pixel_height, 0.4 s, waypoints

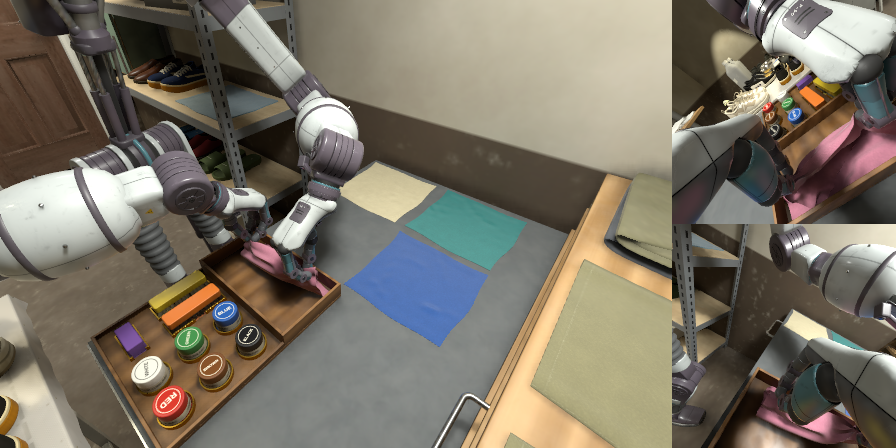R -218 511 575, -7 100 6, 67 0 74, 0, tips 21 54 150, 30 65 153, 6 66 153. L -81 517 469, 7 99 -7, 66 0 75, 0, tips 23 -43 153, 29 -62 155, 7 -59 154. Base. Camera 606, -1 64 77, 100 2 0

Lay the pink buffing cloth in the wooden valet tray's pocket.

R251237079497500497501t503513495i499489495m500495498 L302267092499500499500t501478492i500516493m500506497 B500500500
